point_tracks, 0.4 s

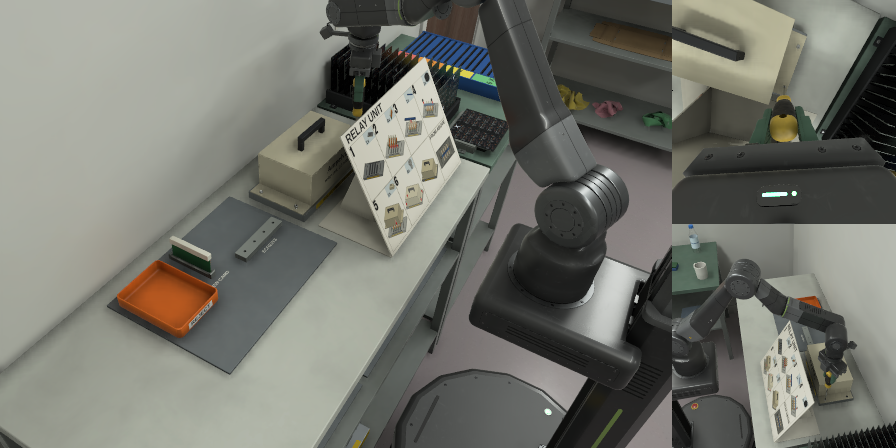R 56 -322 1446, -5 74 68, 11 -67 73, 31. Base. Camera 934, 5 -74 -68
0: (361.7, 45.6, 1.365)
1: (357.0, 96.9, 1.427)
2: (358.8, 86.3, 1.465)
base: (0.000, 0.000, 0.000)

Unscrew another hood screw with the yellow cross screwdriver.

0: (362.2, 46.8, 1.364)
1: (364.4, 96.2, 1.435)
2: (352.2, 89.3, 1.456)
